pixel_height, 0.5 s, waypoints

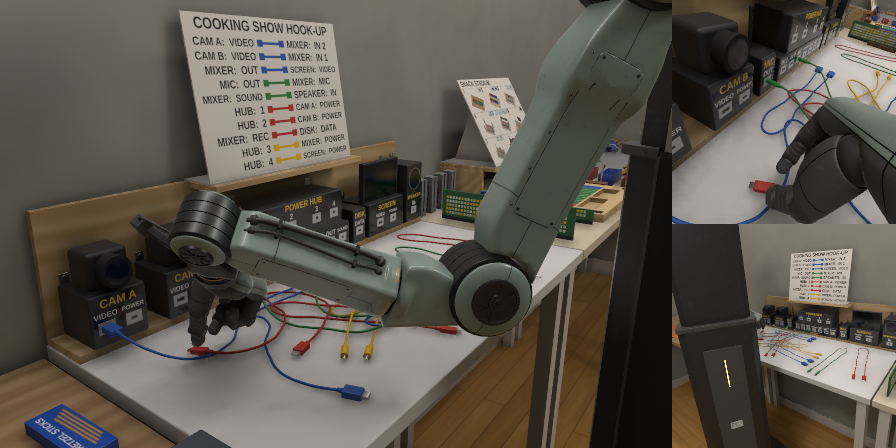R -195 382 762, -37 91 16, 46 3 89, 8, tips 19 37 149, 21 74 150, 8 53 90, -13 48 80. Base. Camera 426, 0 27 96, 100 1 0

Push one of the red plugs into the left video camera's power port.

R204339027500500500500t500500500i500501500m500500500r500500500 B500500500
